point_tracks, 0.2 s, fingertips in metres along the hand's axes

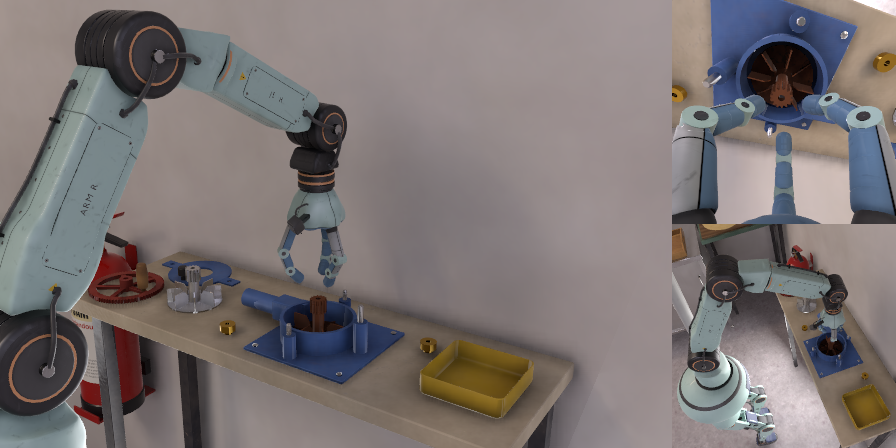R -32 83 1249, 0 94 33, -65 -25 71, 42, tips 0 -29 146, 25 14 146, -25 14 147. Base. Camera 606, 0 -95 -32
0: (315.4, 204.0, 1.209)
1: (327.8, 277.8, 1.226)
2: (304.2, 266.8, 1.271)
3 thumb: (0.000, -0.029, 0.146)
4 index: (0.025, 0.014, 0.146)
5 middle: (-0.025, 0.014, 0.147)
base: (0.000, 0.000, 0.000)

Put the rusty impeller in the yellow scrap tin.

0: (316.5, 204.4, 1.207)
1: (328.8, 278.4, 1.224)
2: (305.4, 267.4, 1.268)
